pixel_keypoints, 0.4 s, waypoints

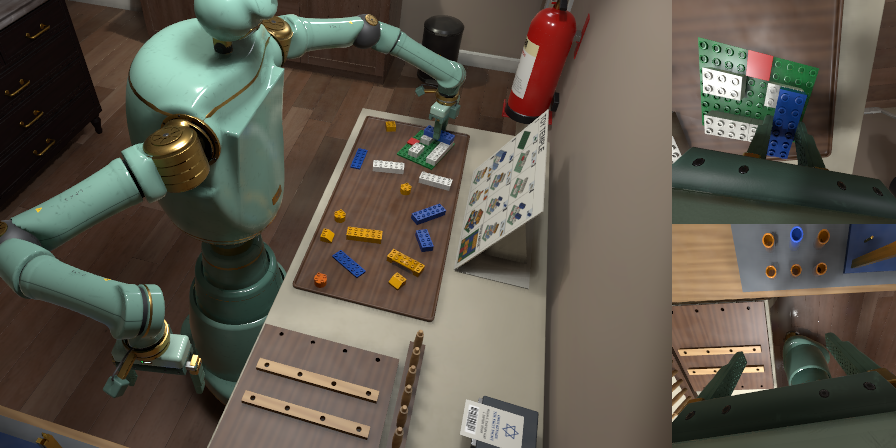R -294 272 934, -2 70 72, -99 -9 6, 110. L 334 -296 1745, -2 69 73, 57 -58 57, 31. Base. Camera 1091, 2 -70 -72

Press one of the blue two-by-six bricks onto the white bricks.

R315677500 L607320506603362504598372507 B500500500
